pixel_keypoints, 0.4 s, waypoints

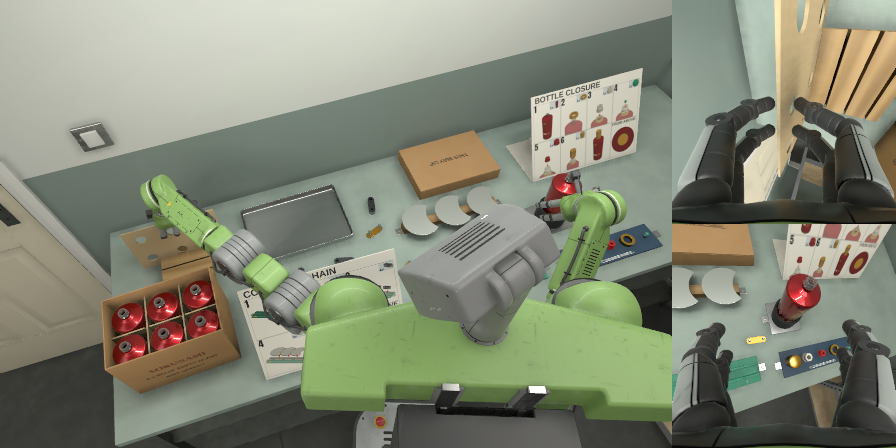R 636 -55 1254, 22 -9 97, 94 -27 -23, 126, tips 18 -74 147, 18 74 147, -18 74 147, -18 -74 147. L -509 1 1396, -25 31 92, 30 92 -23, 20, tips 19 18 147, 18 -18 146, -18 -18 147, -18 18 147. Base. Camera 1297, -6 -57 -82

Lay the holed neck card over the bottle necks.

R744472500703480500759457500i500500500m500500500 L329479500334506501331492499t500495500i500504500m500505500r500495500 B500500500
